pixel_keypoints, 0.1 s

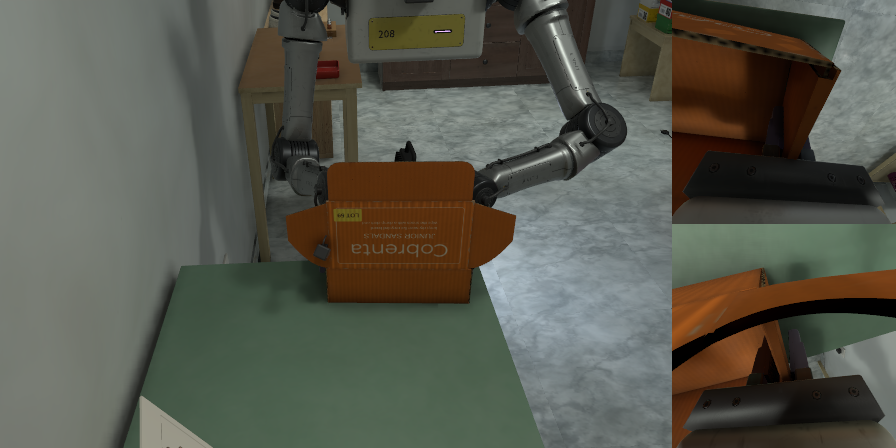R -13 80 1282, -12 84 54, -99 -13 -1, 15. L 256 86 1265, 4 85 52, 100 0 -7, 6. Base. Camera 783, -4 -85 -53

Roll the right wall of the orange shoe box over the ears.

R500484500499559500485557500 L632489503632565503622565503 B500500500
